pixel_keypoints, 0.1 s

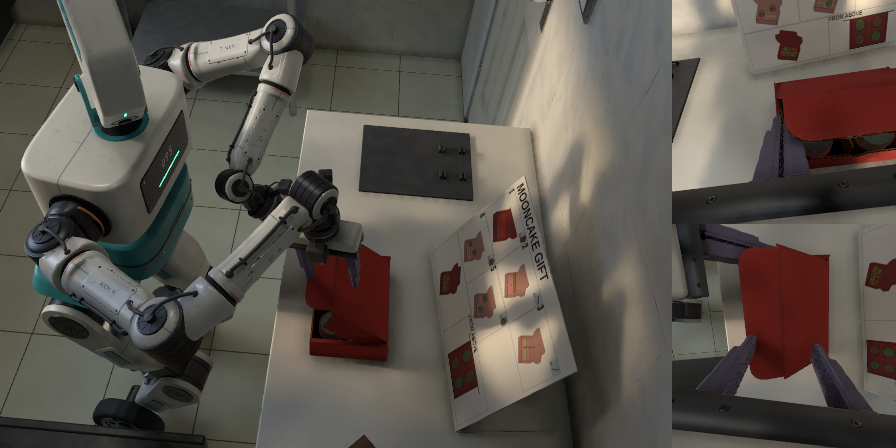R -6 97 1267, 11 55 83, 96 16 -23, 75. L -3 44 1421, 74 45 49, -7 78 -62, 2. Base. Camera 1256, 4 -61 -79

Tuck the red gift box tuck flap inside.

R495506512473559504522565514 L454491500497534501498526498 B500500500
